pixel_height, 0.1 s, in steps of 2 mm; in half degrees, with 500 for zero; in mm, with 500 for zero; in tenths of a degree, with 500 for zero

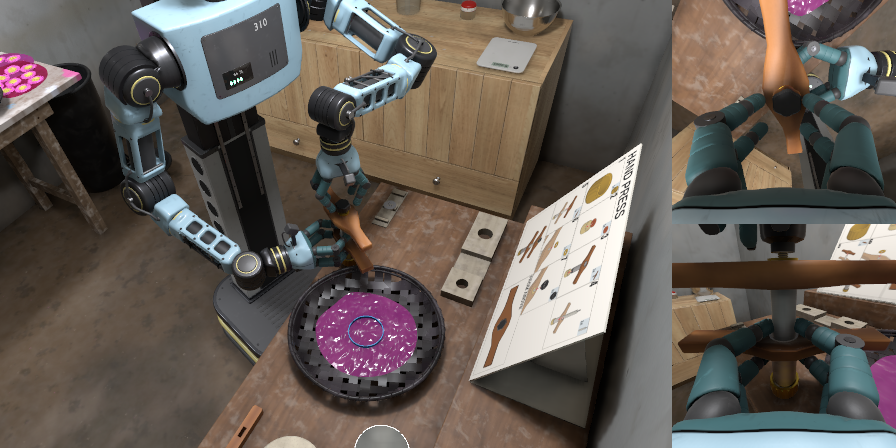R -51 858 781, 92 0 38, 38 0 -92, 16, tips 18 -16 129, 19 16 130, -19 20 131, -19 -20 130. L -49 758 800, 0 100 -2, -96 0 -28, 37, tips 19 27 131, 19 -27 131, -19 -27 131, -19 27 131. Base. Camera 1745, -6 72 69, 100 8 0

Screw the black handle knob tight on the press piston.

R343236443500500500485t500530483i500454460m500450457r500550458 L340197493500502500491t500495500i500505500m500505500r500496500 B500500500
